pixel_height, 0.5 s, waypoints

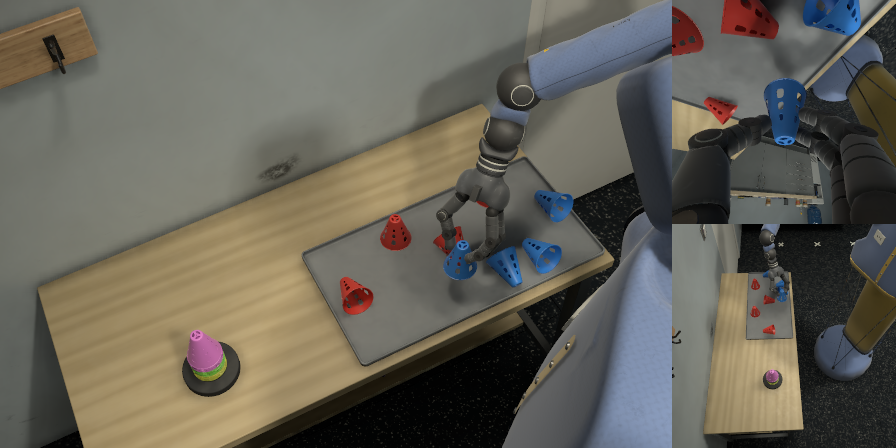R 155 1399 962, -30 85 -43, 82 -1 -57, 32, tips 0 -28 176, 15 28 178, -15 25 178. Base. Camera 1570, -6 80 59, 100 8 0

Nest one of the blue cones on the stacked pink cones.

R372261213501500499485t500507498i500494499m500496499 B500500500
